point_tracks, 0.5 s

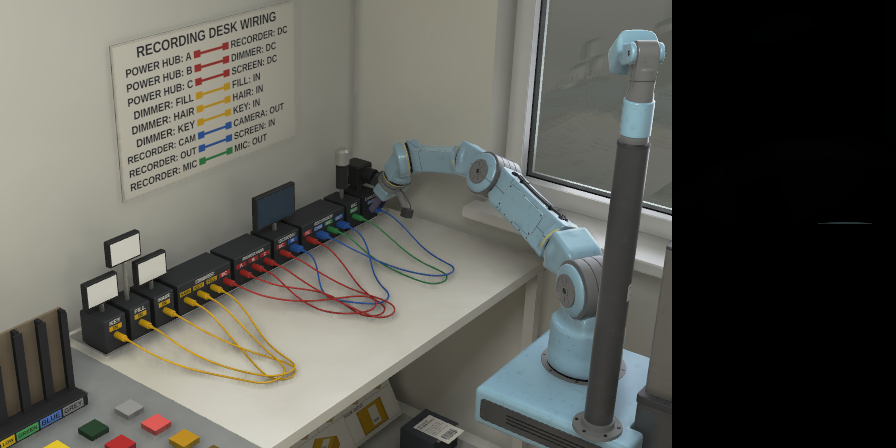R 101 -45 2767, -41 62 67, 65 -32 69, 27. Base. Camera 1155, 1 -91 -41
0: (394.0, 175.9, 2.686)
1: (368.0, 208.6, 2.751)
2: (379.2, 203.0, 2.783)
base: (0.000, 0.000, 0.000)

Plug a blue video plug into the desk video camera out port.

0: (395.0, 173.7, 2.679)
1: (369.0, 206.5, 2.743)
2: (380.1, 200.9, 2.775)
base: (0.000, 0.000, -0.001)
